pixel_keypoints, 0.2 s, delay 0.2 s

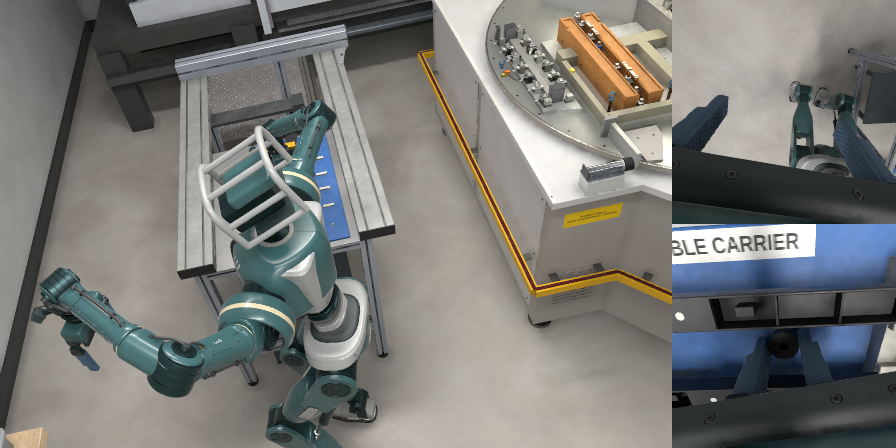R -198 -188 2306, 14 67 73, -33 -66 68, 29. L -521 264 1378, 14 67 73, 12 -74 66, 110. Base. Camera 1560, -14 -67 -73

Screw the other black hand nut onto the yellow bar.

R439384497447425499445416495 B500500500
